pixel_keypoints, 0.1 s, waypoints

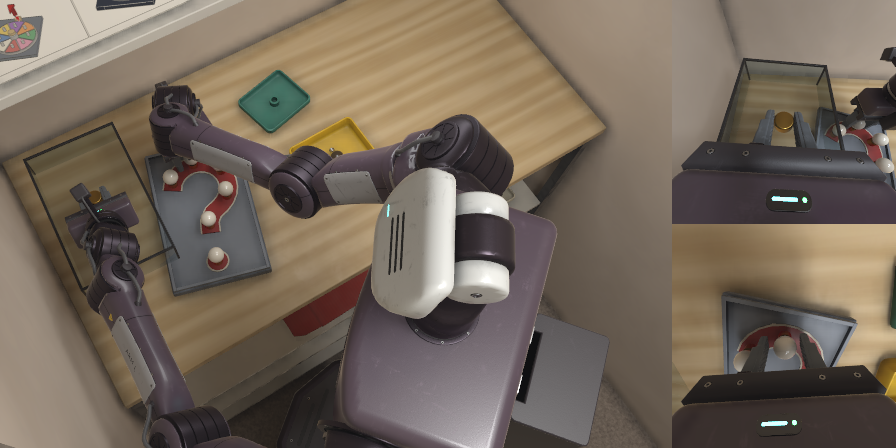R -302 -135 1519, -4 40 92, 84 -49 25, 44. L -443 -49 1340, -41 -44 80, 88 -42 22, 27. Base. Camera 1406, 4 -39 -92

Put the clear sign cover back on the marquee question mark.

R346357497341412498369391498 L270502500265455497254462501 B500500500
